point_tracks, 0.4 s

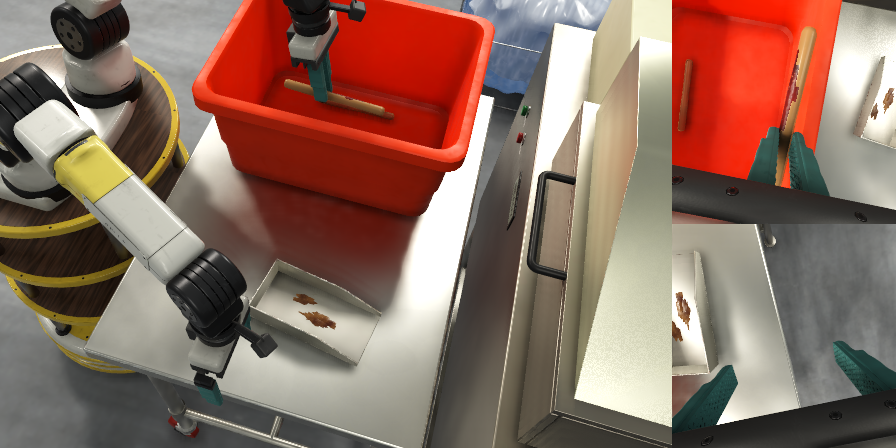R -170 220 965, -4 54 84, -28 80 -53, 110. L -24 -251 1141, 11 58 80, -34 78 -52, 14. Camera 1982, 4 -54 -84
0: (219.3, 331.7, 0.864)
1: (243.0, 325.2, 1.000)
2: (212.2, 400.3, 0.930)
10: (313.4, 36.4, 1.044)
11: (318.9, 95.5, 1.132)
12: (325.3, 83.5, 1.149)

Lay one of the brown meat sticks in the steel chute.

0: (219.2, 332.0, 0.864)
1: (243.0, 325.5, 1.000)
2: (212.1, 400.6, 0.930)
10: (299.3, 70.6, 0.982)
11: (305.9, 130.3, 1.069)
12: (313.0, 118.1, 1.086)
